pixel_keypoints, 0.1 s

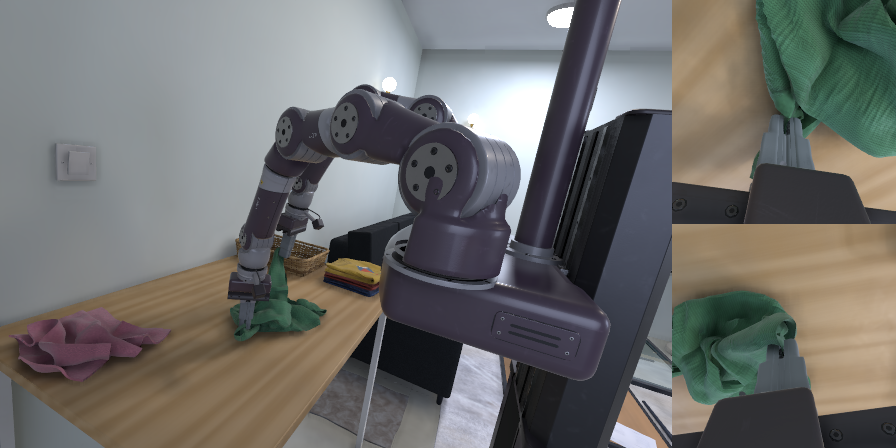R -156 88 988, -29 92 27, 40 -14 91, 3. L -224 241 796, -19 95 25, 95 12 27, 4. Base. Camera 463, 14 -97 -19

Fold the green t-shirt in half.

R450486514436538514441535522 L415579500416645501402644499 B500500500
